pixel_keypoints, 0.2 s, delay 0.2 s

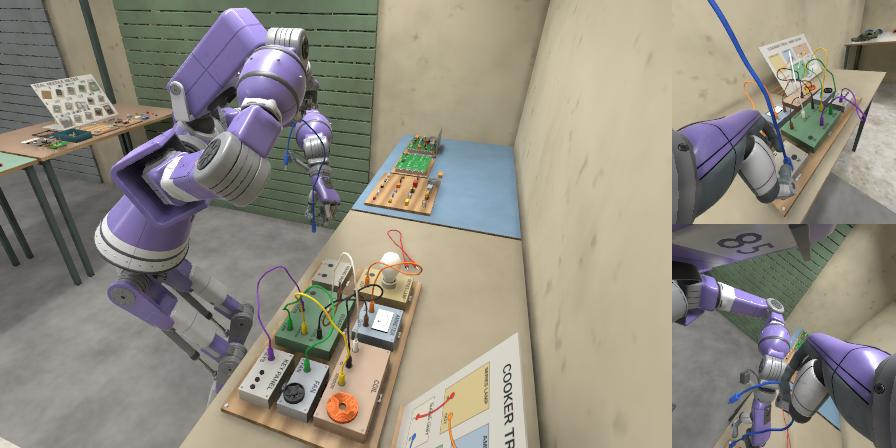R -85 -252 936, 1 79 62, 20 -61 77, 0, tips 18 40 107, 19 53 108, 7 45 63, -10 43 57. L -58 3 1068, -29 92 25, -62 -38 68, 11, tips 17 -28 107, 17 -66 108, 7 -42 71, -10 -40 65. Base. Camera 694, 1 -86 -50

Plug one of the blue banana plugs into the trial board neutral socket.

R461271500t501506496i501495497m500501500r500500500 L491440500474496503483504497t500501500i500499500m500499504r500500501
